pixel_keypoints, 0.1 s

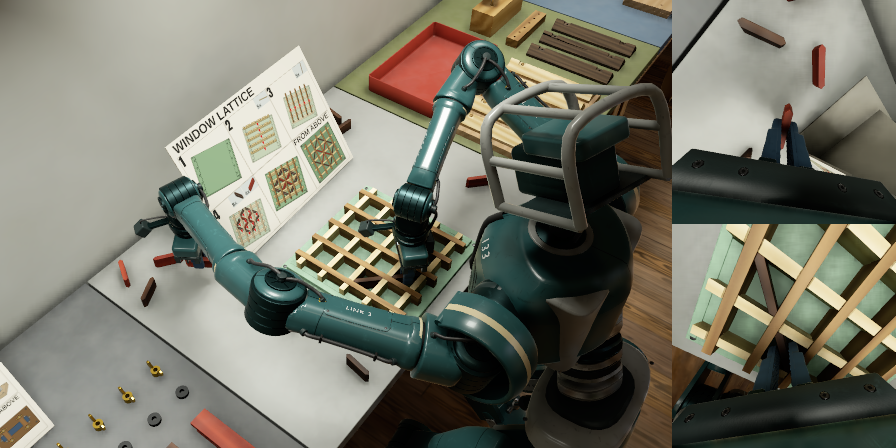R 143 103 1422, 2 67 74, -13 -73 67, 15. L -276 71 1418, 1 57 82, 6 -82 57, 9. Base. Camera 1161, -1 -67 -74

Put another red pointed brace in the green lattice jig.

R577497495 L374498493386543491382555495 B500500500
